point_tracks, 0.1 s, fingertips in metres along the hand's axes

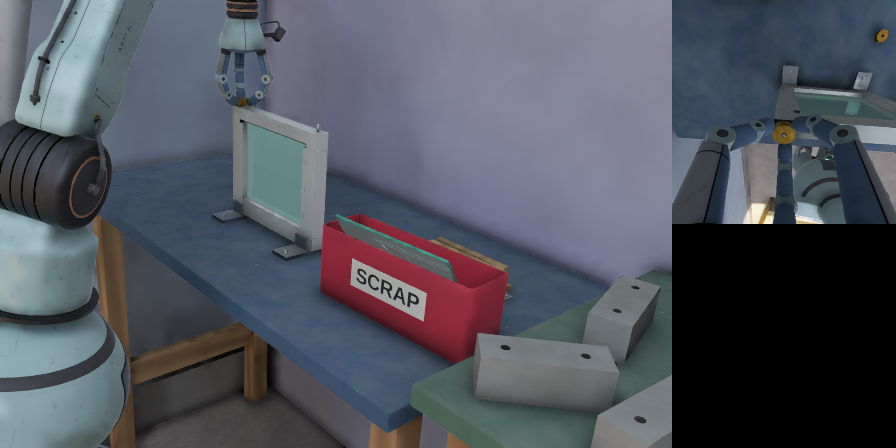R -182 -246 1353, -5 93 37, 25 37 -89, 26, tips 0 -21 146, 19 9 146, -18 12 146. Base. Camera 512, 5 -93 -36
0: (241.4, 32.4, 1.308)
1: (239.8, 93.6, 1.373)
2: (242.8, 98.6, 1.332)
3 thumb: (0.000, -0.021, 0.146)
4 index: (0.019, 0.009, 0.146)
5 middle: (-0.018, 0.012, 0.146)
base: (0.000, 0.000, 0.000)

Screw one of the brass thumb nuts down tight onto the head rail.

0: (241.4, 29.9, 1.306)
1: (239.5, 90.8, 1.376)
2: (243.2, 96.8, 1.326)
3 thumb: (0.000, -0.027, 0.146)
4 index: (0.023, 0.013, 0.146)
5 middle: (-0.023, 0.014, 0.146)
